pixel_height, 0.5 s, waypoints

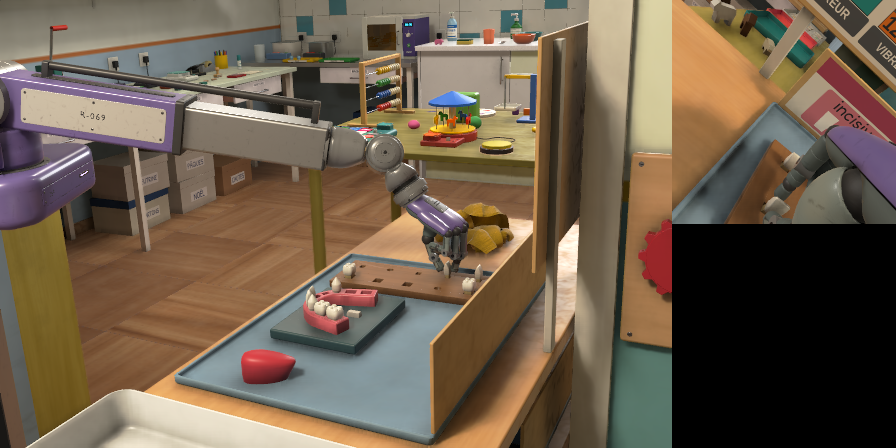R 177 497 1320, 0 100 0, 89 0 -45, 0, tips 15 35 122, 16 61 122, 6 37 87, -8 32 78, -18 32 70. Base. Camera 539, -1 30 95, 100 5 0

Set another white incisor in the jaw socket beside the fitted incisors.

R446265040t500504500i500501500m500500501r500500500l500500501 B500500500
